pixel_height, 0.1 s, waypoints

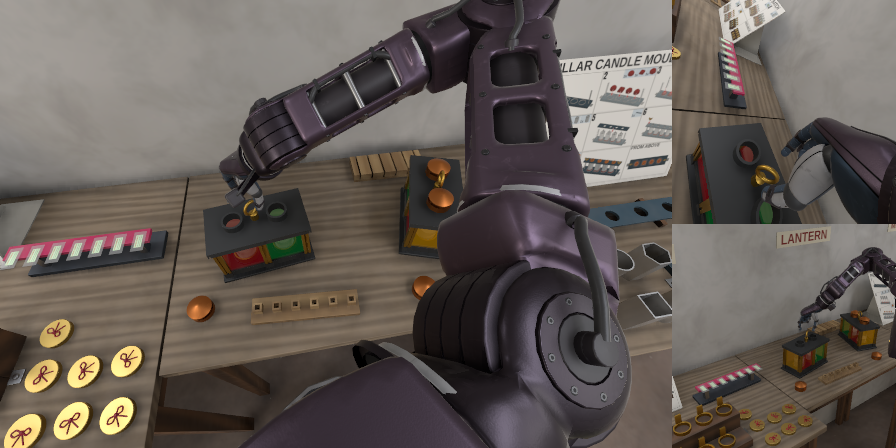R -155 397 331, -2 100 1, -79 -3 61, 28, tips 13 13 105, 12 67 106, 5 38 57, -9 34 51, -18 34 45. Base. Head -40 55. Camera 579, 0 82 57, 100 0 0

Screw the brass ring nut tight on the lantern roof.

R251194184500476499520t500485500i500513500m500498505r500500504l501498503 B500500500 E504500
